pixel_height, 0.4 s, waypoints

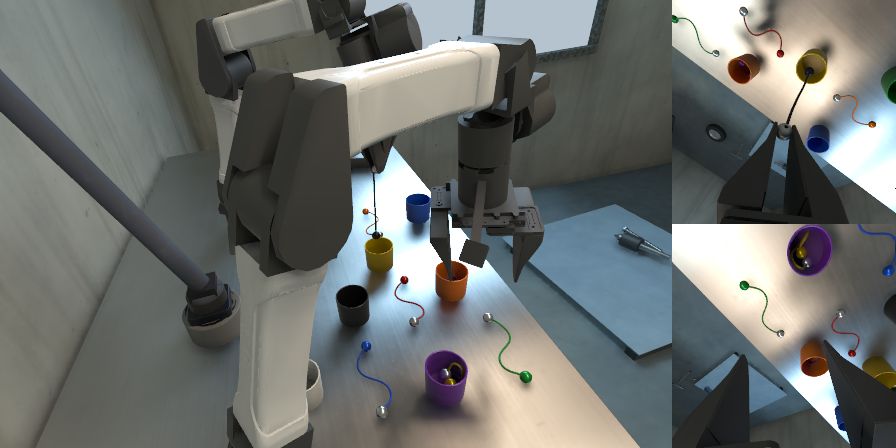R 150 350 375, 8 99 6, -97 7 22, 75. L 35 291 596, 28 95 -11, -53 25 81, 14. Camera 507, -6 56 83, 99 11 0

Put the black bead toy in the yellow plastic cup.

R481272157500500500500 L383219099528495501490
